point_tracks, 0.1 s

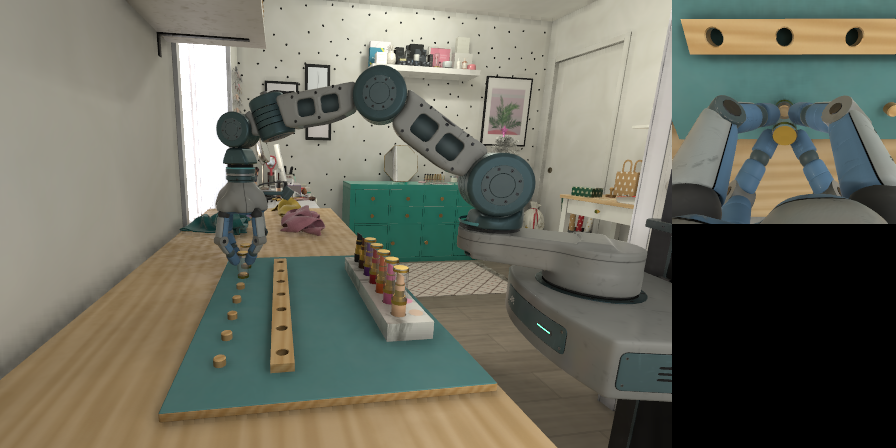R -201 67 765, -2 98 19, -59 15 -80, 21, tips 0 -19 158, 19 0 159, 0 21 159, -20 0 159. Base. Camera 282, 2 -98 -20
0: (240.5, 198.7, 0.742)
1: (249.7, 251.6, 0.782)
2: (234.6, 255.7, 0.749)
3: (0.000, -0.019, 0.158)
4: (0.019, 0.000, 0.159)
5: (0.000, 0.021, 0.159)
6: (-0.020, 0.000, 0.159)
base: (0.000, 0.000, 0.000)

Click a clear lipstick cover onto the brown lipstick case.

0: (240.4, 196.2, 0.741)
1: (246.6, 250.1, 0.774)
2: (237.7, 252.4, 0.755)
3: (0.000, -0.009, 0.153)
4: (0.005, 0.000, 0.151)
5: (0.000, 0.006, 0.151)
6: (-0.006, 0.000, 0.151)
base: (0.000, 0.000, -0.001)
